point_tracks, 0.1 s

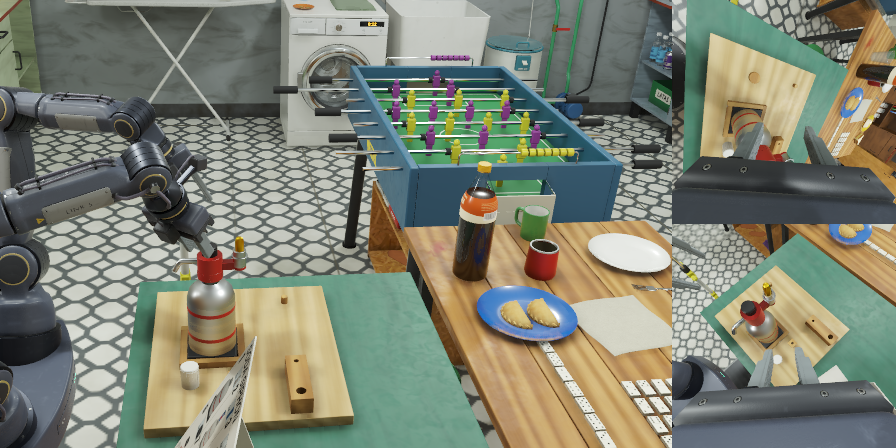R -248 42 1395, 23 57 79, 86 27 -44, 30. L -303 -42 1654, 46 76 47, 83 -55 9, 58. Base. Camera 1041, 5 -89 -46
0: (171.2, 207.2, 1.300)
1: (186.5, 242.4, 1.406)
2: (208.3, 250.2, 1.384)
10: (161.5, 158.5, 1.598)
11: (208.3, 193.2, 1.657)
12: (177.6, 213.3, 1.650)
base: (0.000, 0.000, 0.000)

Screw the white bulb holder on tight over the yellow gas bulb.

0: (153.9, 215.5, 1.259)
1: (172.9, 251.8, 1.364)
2: (194.0, 260.7, 1.340)
10: (161.9, 158.7, 1.599)
11: (205.4, 192.1, 1.673)
12: (180.8, 215.2, 1.635)
